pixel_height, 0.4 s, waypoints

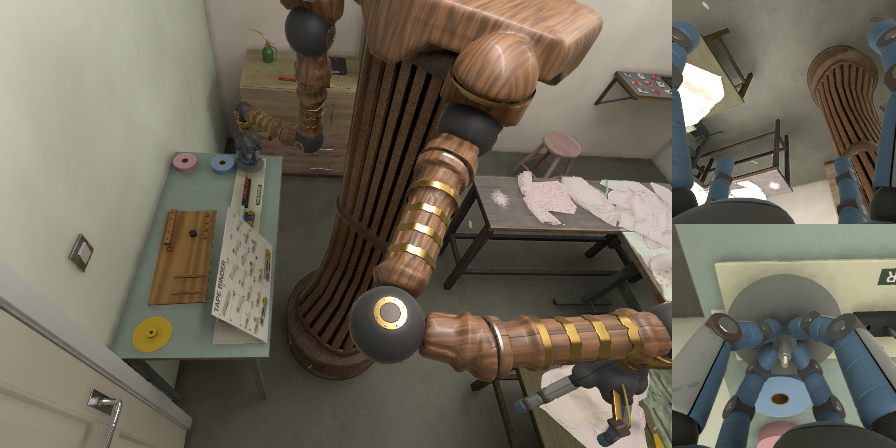R -299 1272 1331, 1 100 -1, -69 0 -72, 17, tips 0 -18 179, 19 0 179, 0 19 179, -18 0 178. L 535 737 191, 0 100 0, -91 0 -42, 195, tips 0 110 179, 110 0 179, 0 -110 179, -110 0 179. Base. Camera 1339, 8 79 60, 100 -10 0

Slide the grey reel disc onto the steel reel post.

R250160057500500500485t500514493i480500489m500479488r518499490 L562381601 B500500500
